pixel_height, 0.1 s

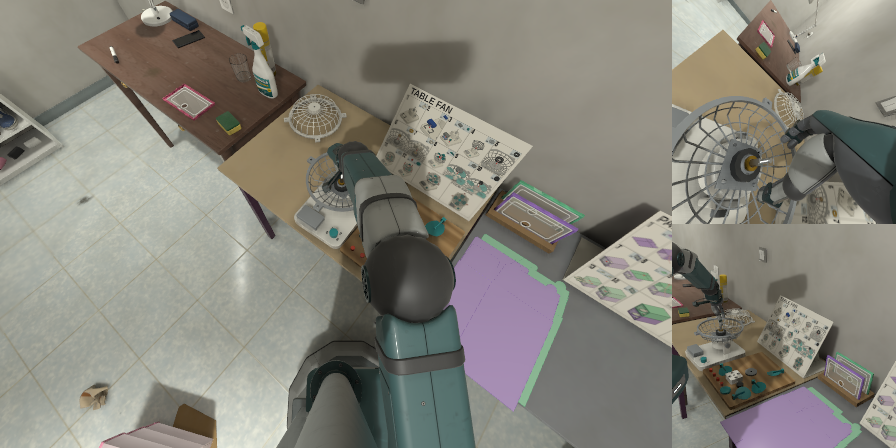R 23 684 502, 23 97 12, -44 -1 90, 71, tips 15 4 125, 21 90 125, 4 90 125. Base. Head 90 65. Camera 884, 0 91 42, 100 0 0

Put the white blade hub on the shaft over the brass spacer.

R343169200500500500499t500500500i500500500m500500500 B500500492
